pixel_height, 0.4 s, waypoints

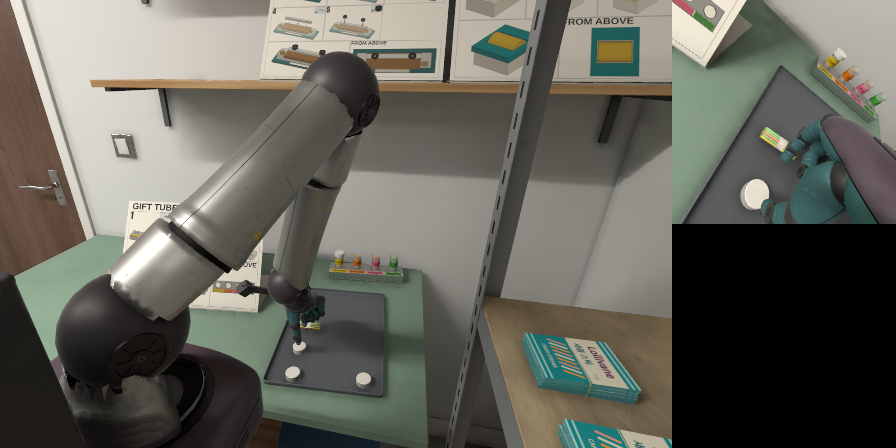R -79 558 645, 2 100 0, 16 0 99, 27, tips 15 17 125, 15 76 125, 6 44 74, -10 40 66, -21 39 59. Base. Camera 612, 0 40 92, 100 -1 0

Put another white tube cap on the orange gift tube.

R299344019500500502499t500500500i500500500m500500499r500500500l500500500 B500500500
